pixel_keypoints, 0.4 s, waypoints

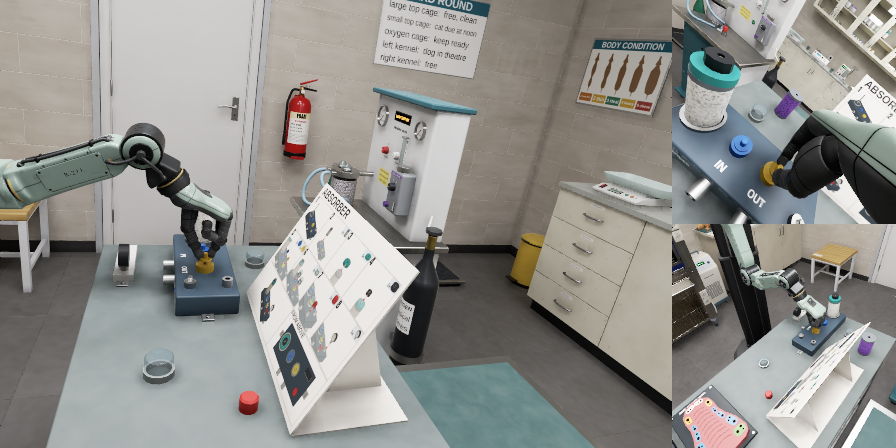R -279 58 1018, -12 93 35, 89 -5 46, 0, tips 20 43 148, 22 68 150, 8 54 76, -13 52 67. Base. Camera 524, 15 -93 -33

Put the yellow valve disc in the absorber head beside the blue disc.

R372463502t501509498i502491497m500499500r500500500 B500500500
